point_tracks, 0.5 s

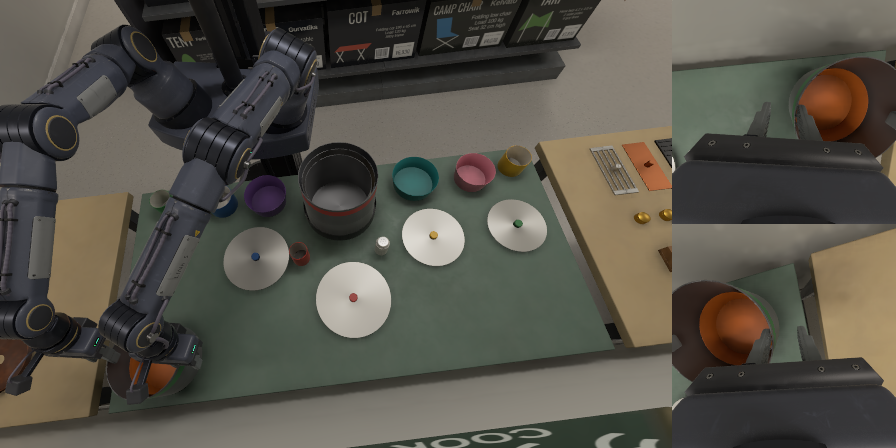R -512 292 686, 4 62 78, -100 -2 7, 38. L -323 299 673, 1 62 78, -100 -5 5, 37. Base. Camera 831, -4 -40 -92
0: (63.0, 337.4, 0.592)
1: (114.9, 356.3, 0.684)
2: (90.2, 355.0, 0.688)
10: (160.4, 343.8, 0.579)
11: (172.7, 360.3, 0.675)
12: (198.3, 362.3, 0.672)
base: (0.000, 0.000, 0.000)

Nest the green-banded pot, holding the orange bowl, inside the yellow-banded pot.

0: (67.6, 314.2, 0.567)
1: (119.8, 337.2, 0.660)
2: (94.6, 335.7, 0.663)
10: (174.4, 320.9, 0.554)
11: (186.2, 341.7, 0.649)
12: (212.1, 343.4, 0.646)
